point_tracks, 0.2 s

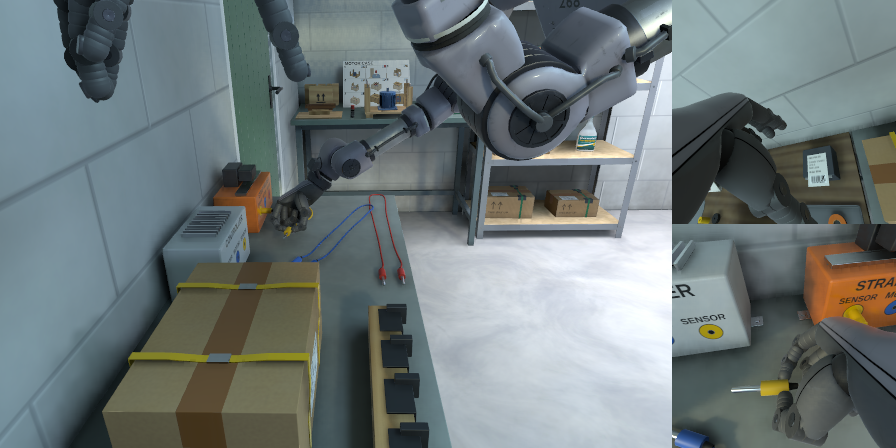R -115 23 1126, -10 98 -19, -87 1 50, 1, tips 13 34 108, 22 56 109, 5 44 64, -12 41 56, -27 38 52. L -81 -96 287, 2 92 40, 93 -17 34, 96, tips 15 12 123, 26 -105 124, 5 -106 125, -16 -106 122, -40 -102 103. Base. Camera 498, -2 -92 -40
0: (293.3, 184.8, 1.149)
1: (291.0, 232.7, 1.121)
2: (283.8, 232.7, 1.132)
3: (0.013, 0.034, 0.108)
4: (0.022, 0.056, 0.109)
5: (0.005, 0.044, 0.064)
6: (-0.012, 0.041, 0.056)
7: (-0.027, 0.038, 0.052)
10: (171.2, -179.4, 0.239)
11: (293.6, 61.8, 0.306)
12: (99.7, 72.7, 0.267)
13: (0.015, 0.012, 0.123)
14: (0.026, -0.105, 0.124)
15: (0.005, -0.106, 0.125)
16: (-0.016, -0.106, 0.122)
17: (-0.040, -0.102, 0.103)
base: (0.000, 0.000, 0.000)

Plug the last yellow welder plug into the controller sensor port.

0: (297.2, 183.7, 1.137)
1: (290.6, 231.8, 1.109)
2: (284.7, 231.5, 1.122)
3: (0.017, 0.049, 0.100)
4: (0.021, 0.043, 0.101)
5: (0.005, 0.045, 0.063)
6: (-0.012, 0.043, 0.056)
7: (-0.027, 0.039, 0.051)
10: (171.1, -179.2, 0.239)
11: (293.4, 61.9, 0.306)
12: (99.5, 72.8, 0.267)
